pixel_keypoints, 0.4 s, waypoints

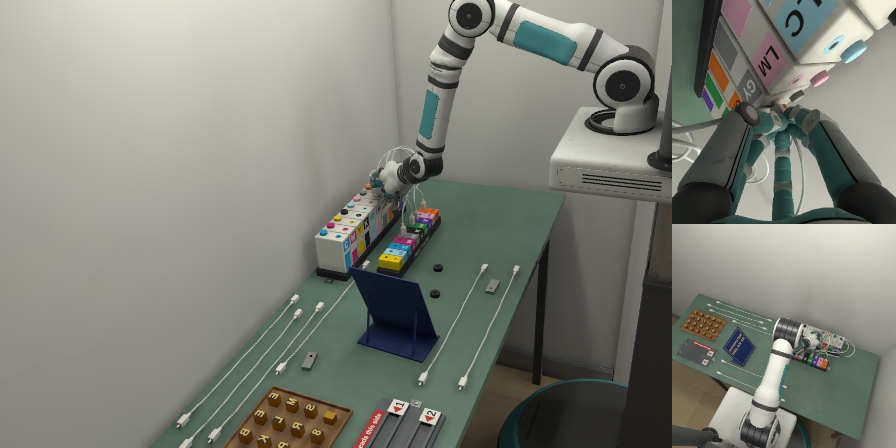R 126 -108 1889, -44 19 88, -39 -92 1, 4, tips 0 -7 141, 12 -3 149, 9 8 144, -8 8 144, -12 -3 149. Base. Camera 1775, -10 -87 -48

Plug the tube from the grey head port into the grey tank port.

R565439503546460503542445503t500511493i460512470m481479480r517479481l537511470 B500500500
